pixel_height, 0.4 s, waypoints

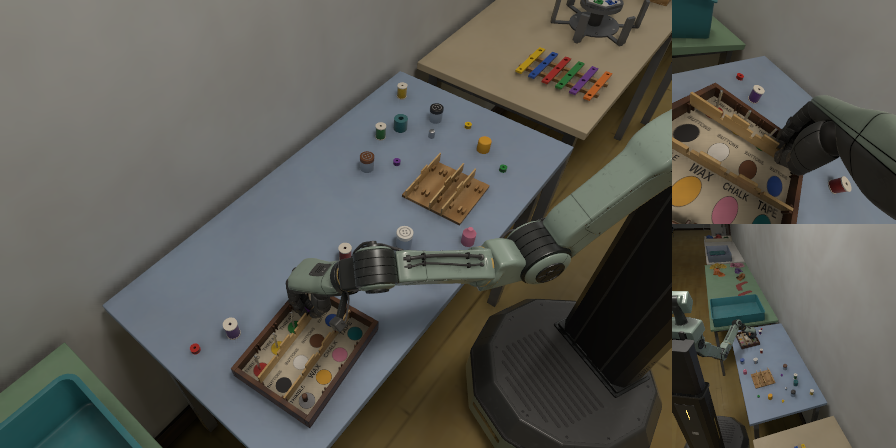R -90 961 565, -7 100 1, -84 -6 54, 0, tips 19 47 148, 30 65 150, 8 64 149, -13 52 67. Base. Camera 1025, -3 77 64, 100 4 0

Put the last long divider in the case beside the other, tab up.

R309309063500500501500t501515495i498491497m499492496r500500500 B500500500
